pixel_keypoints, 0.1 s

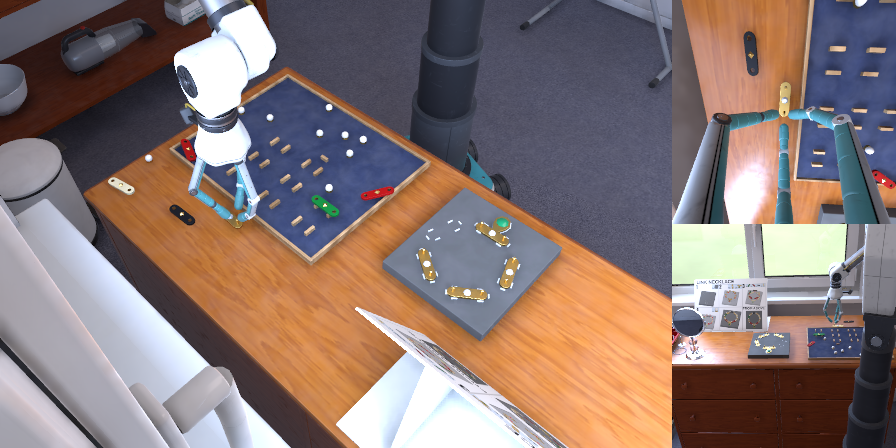R -174 -22 1052, 0 64 77, 95 -23 20, 16, tips 0 -15 199, 13 7 199, -12 7 199. Base. Camera 837, -3 -63 -78

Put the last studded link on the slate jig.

R389407500392483502409477500t500504500i496497499m504497499 B500500500
